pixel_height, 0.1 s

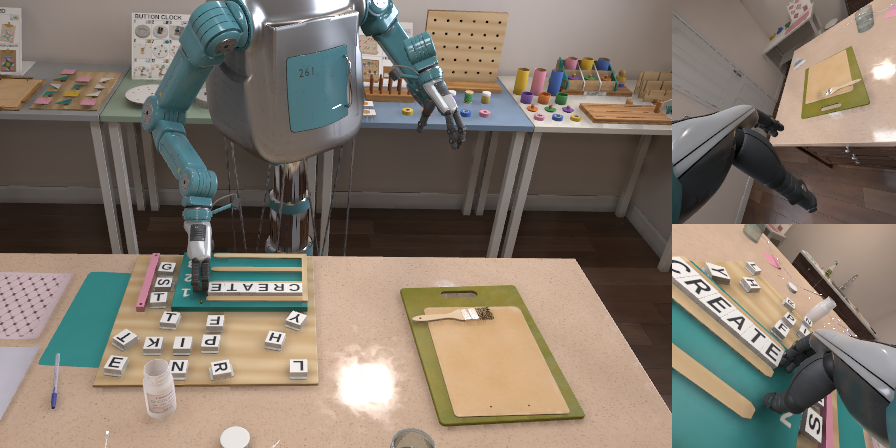R -260 919 1169, 0 100 0, 5 0 -100, 45, tips 15 17 124, 21 77 126, 4 77 126. L 291 670 1473, 0 100 0, -67 0 74, 96, tips 15 12 123, 21 -106 124, 4 -106 125. Base. Camera 960, 3 54 84, 100 -5 0

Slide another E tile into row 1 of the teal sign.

R204278043500500500501t500500500i500499500m500501500 L437135290 B500500500
